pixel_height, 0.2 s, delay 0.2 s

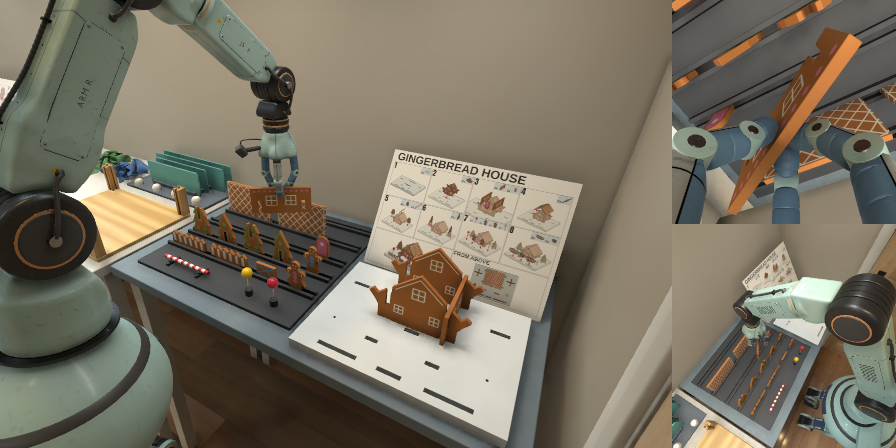R -134 390 872, 1 100 -1, -5 1 100, 4, tips 0 -13 146, 6 6 144, -6 6 143. Base. Camera 573, 0 49 87, 100 -1 0

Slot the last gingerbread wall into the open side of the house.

R306194198500466500496t500515492i487489490m513490491 B500500500
